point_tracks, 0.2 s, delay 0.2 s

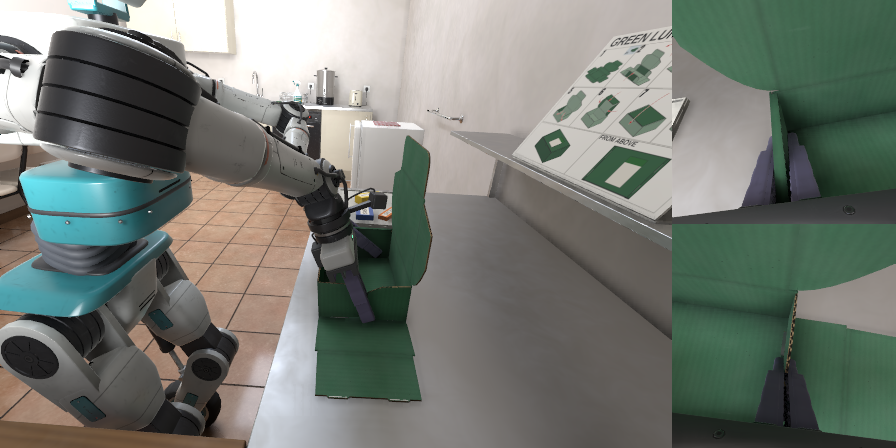R 55 160 600, 34 87 36, -2 39 -92, 3. L 96 62 820, 75 61 26, -4 44 -90, 11. Camera 398, 5 -92 -39
0: (343.4, 256.4, 0.557)
1: (365.1, 307.8, 0.610)
2: (365.8, 315.7, 0.589)
10: (337.6, 218.7, 0.788)
11: (374.5, 251.5, 0.806)
12: (373.6, 245.1, 0.834)

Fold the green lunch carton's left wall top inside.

0: (342.9, 259.7, 0.556)
1: (363.7, 307.1, 0.620)
2: (365.2, 323.5, 0.578)
10: (337.8, 220.2, 0.792)
11: (375.0, 251.5, 0.811)
12: (374.2, 247.5, 0.831)
